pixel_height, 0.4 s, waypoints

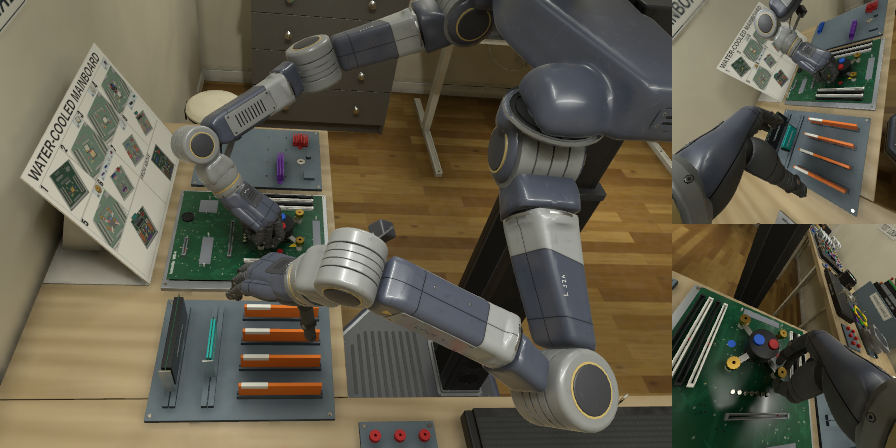R -69 782 705, 0 100 0, 96 0 -27, 20, tips 15 30 124, 24 65 126, 6 64 125, -10 41 65, -21 40 58. L -14 633 436, 0 100 0, 75 0 -66, 96, tips 15 12 123, 21 -106 124, 4 -106 125, -13 -107 122, -28 -104 102. Base. Camera 825, 8 72 69, 99 -10 0

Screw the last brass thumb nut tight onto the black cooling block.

R259236043500500500491t500504500i500494500m500495500r500499501l500500501 L279307192500500500500 B500500500
